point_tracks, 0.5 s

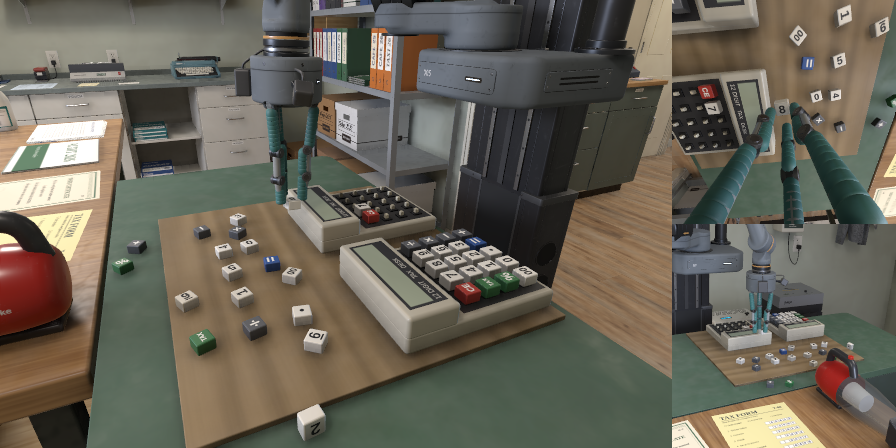R -75 -52 649, -3 91 41, -47 34 -81, 27. Camera 328, 0 -90 -43
0: (286.5, 112.8, 0.600)
1: (295.8, 186.4, 0.668)
2: (279.1, 194.6, 0.630)

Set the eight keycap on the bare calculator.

0: (336.1, 102.5, 0.637)
1: (347.7, 175.8, 0.691)
2: (322.4, 176.9, 0.683)
